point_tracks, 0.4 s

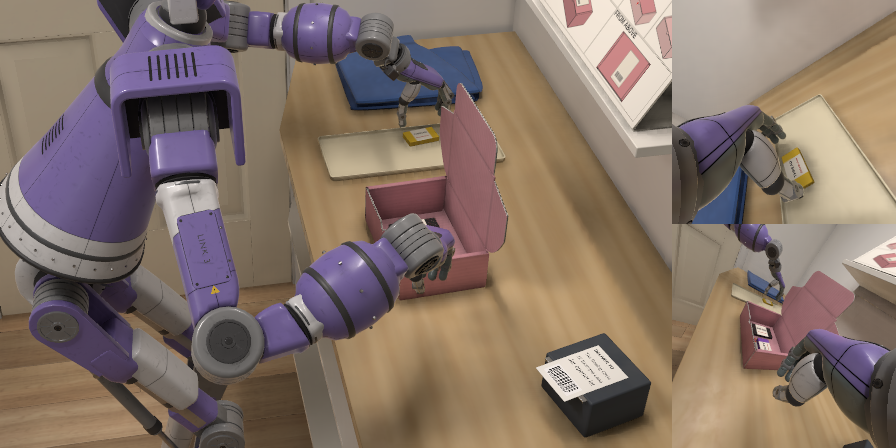R 137 86 1748, 6 68 73, 34 -70 63, 15, tips 15 32 125, 21 62 125, 4 62 125, -13 63 122. L 177 -217 2255, 0 79 61, -94 21 -27, 74, tips 15 -2 124, 21 -91 125, 4 -91 125, -12 -92 122. Base. Camera 2023, 0 -79 -61
0: (421.9, 226.1, 1.661)
1: (418.7, 286.0, 1.737)
2: (425.2, 269.6, 1.759)
3: (0.015, 0.032, 0.125)
4: (0.021, 0.062, 0.125)
5: (0.004, 0.062, 0.125)
6: (-0.013, 0.063, 0.122)
10: (425.3, 64.3, 2.181)
11: (401.1, 120.5, 2.242)
12: (443.5, 111.9, 2.268)
13: (0.015, -0.002, 0.124)
14: (0.021, -0.091, 0.125)
15: (0.004, -0.091, 0.125)
16: (-0.012, -0.092, 0.122)
base: (0.000, 0.000, 0.000)

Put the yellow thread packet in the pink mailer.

0: (421.8, 226.3, 1.661)
1: (418.6, 286.1, 1.738)
2: (425.0, 269.8, 1.760)
3: (0.015, 0.032, 0.124)
10: (424.4, 81.6, 2.204)
11: (400.4, 136.7, 2.265)
12: (442.4, 128.1, 2.291)
